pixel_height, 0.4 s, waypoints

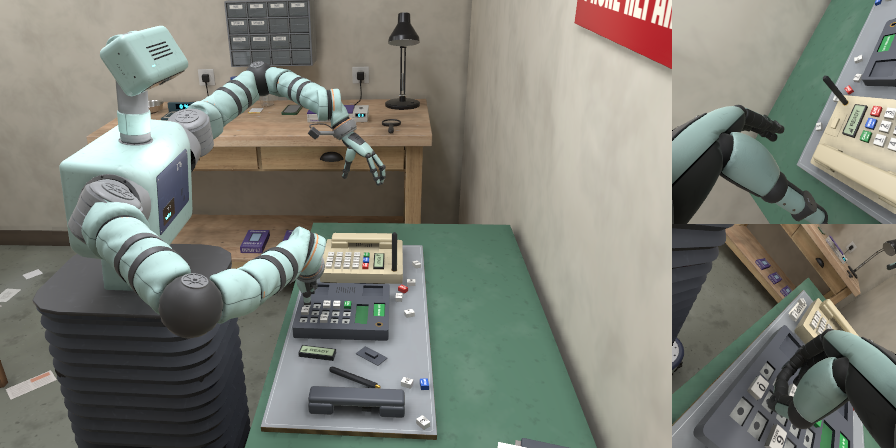R -83 690 1063, 0 100 0, 8 0 100, 0, tips 14 35 90, 16 43 91, 6 36 61. L 47 540 1396, 0 100 0, -86 0 51, 81, tips 13 10 103, 18 -89 104, 3 -90 105. Base. Camera 756, -1 43 90, 100 3 0

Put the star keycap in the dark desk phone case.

R309299070500499500501t502511492i503489492m500500497 L361177216 B500500500
